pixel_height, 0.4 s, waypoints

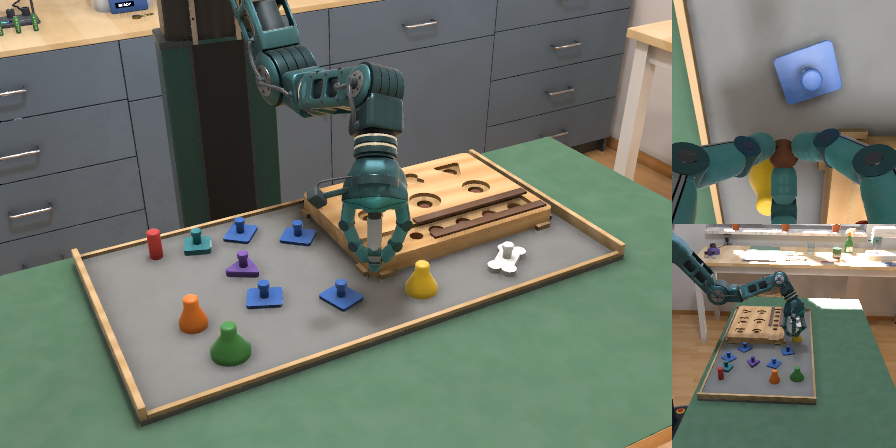R 47 615 962, 0 100 -1, 5 1 100, 15, tips 0 -16 152, 13 8 152, -14 8 152. Base. Camera 699, -1 50 86, 100 2 0

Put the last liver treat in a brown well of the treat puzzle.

R440221082500487501485t500509496i487493493m512493493 B500500500
